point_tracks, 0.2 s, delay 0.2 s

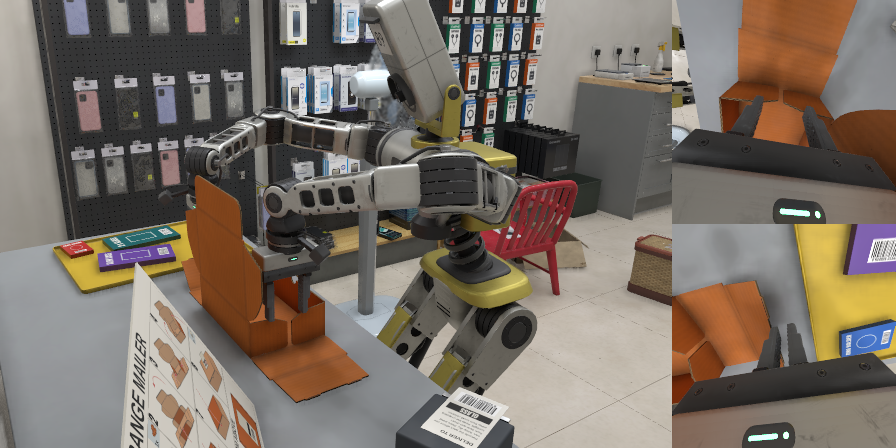R -297 57 1417, -2 93 36, -54 -32 78, 11. L -89 153 1103, -2 94 34, -84 16 -51, 56. Base. Camera 602, 1 -94 -34
0: (203.5, 198.5, 1.373)
1: (208.8, 250.2, 1.404)
2: (203.8, 245.4, 1.429)
10: (285.3, 246.1, 1.062)
11: (266.4, 313.2, 1.083)
12: (304.0, 303.4, 1.122)
base: (0.000, 0.000, 0.000)

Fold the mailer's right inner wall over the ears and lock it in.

0: (206.6, 195.6, 1.349)
1: (214.3, 249.4, 1.368)
2: (208.9, 245.8, 1.395)
10: (285.8, 254.9, 1.067)
11: (267.5, 321.8, 1.088)
12: (305.8, 310.9, 1.128)
